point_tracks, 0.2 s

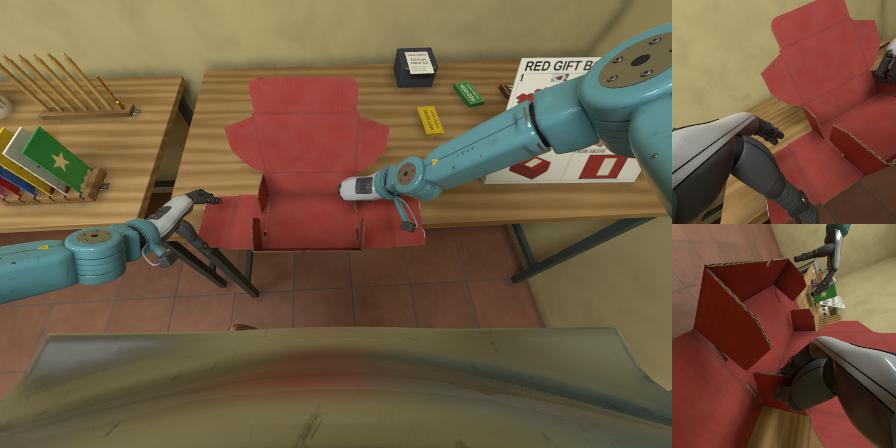R 49 -69 691, 4 2 100, -100 -9 4, 0, tips 13 41 123, 21 53 125, 5 53 124. L -280 2 622, 35 28 89, -2 96 -29, 96, tips 15 12 123, 21 -106 124, 4 -106 126. Base. Head -1 62. Camera 633, 0 -47 -88
0: (356.6, 188.2, 0.571)
1: (358.8, 195.7, 0.691)
2: (350.8, 195.0, 0.691)
3: (0.013, 0.041, 0.123)
4: (0.021, 0.053, 0.125)
5: (0.005, 0.053, 0.124)
10: (162.3, 205.7, 0.514)
11: (206.5, 249.1, 0.605)
12: (214.4, 199.7, 0.639)
13: (0.015, 0.012, 0.123)
14: (0.021, -0.106, 0.124)
15: (0.004, -0.106, 0.126)
base: (0.000, 0.000, 0.000)
head: (-0.011, 1.087)

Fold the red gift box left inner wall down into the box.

0: (357.3, 189.3, 0.579)
1: (359.6, 197.0, 0.698)
2: (351.7, 196.3, 0.699)
3: (0.019, 0.068, 0.109)
4: (0.019, 0.034, 0.115)
5: (0.005, 0.042, 0.119)
10: (155.0, 227.4, 0.538)
11: (204.0, 265.3, 0.623)
12: (204.4, 218.3, 0.664)
13: (0.016, 0.012, 0.123)
15: (0.004, -0.107, 0.126)
head: (-0.008, 1.086)
